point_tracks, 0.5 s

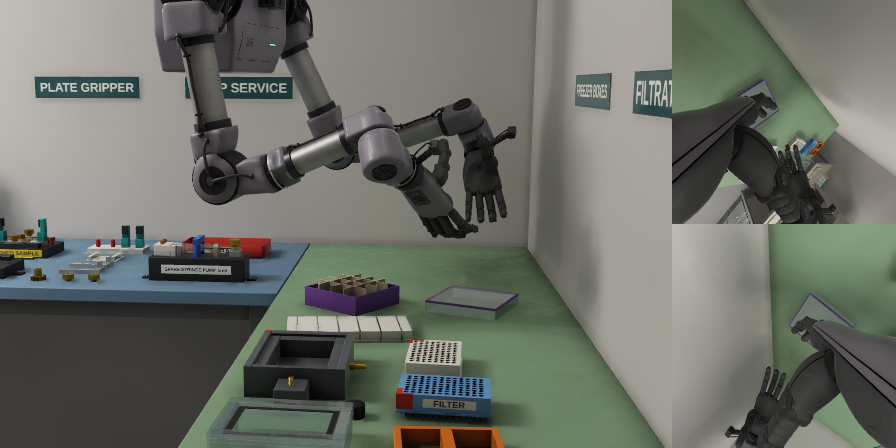R 233 -74 1636, 58 -29 76, 29 95 13, 96, tips 15 -37 107, 29 132 104, 5 133 105, -19 133 102, -45 125 82. L 312 -100 1789, -23 -1 -97, -20 -98 6, 96, tips 15 38 106, 29 -132 104, 5 -133 106, -19 -133 102, -45 -125 82. Base. Camera 1290, 0 -99 -16
0: (426.9, 200.8, 1.544)
1: (450.3, 154.2, 1.628)
2: (467.2, 212.9, 1.643)
3: (0.015, -0.037, 0.107)
4: (0.029, 0.132, 0.104)
5: (0.005, 0.133, 0.105)
6: (-0.019, 0.133, 0.102)
7: (-0.045, 0.125, 0.082)
10: (490.0, 178.2, 1.905)
11: (480.8, 147.0, 1.792)
12: (492.6, 202.0, 1.785)
13: (0.015, 0.038, 0.106)
14: (0.029, -0.132, 0.104)
15: (0.005, -0.133, 0.106)
16: (-0.019, -0.133, 0.102)
17: (-0.045, -0.125, 0.082)
base: (0.000, 0.000, 0.000)

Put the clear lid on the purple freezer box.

0: (426.0, 200.9, 1.545)
1: (449.7, 154.3, 1.629)
2: (466.4, 213.0, 1.644)
3: (0.015, -0.038, 0.107)
5: (0.005, 0.134, 0.105)
6: (-0.019, 0.133, 0.101)
7: (-0.045, 0.126, 0.082)
10: (489.3, 178.3, 1.906)
11: (480.2, 147.3, 1.793)
12: (491.9, 202.2, 1.786)
15: (0.005, -0.134, 0.105)
base: (0.006, 0.001, -0.014)
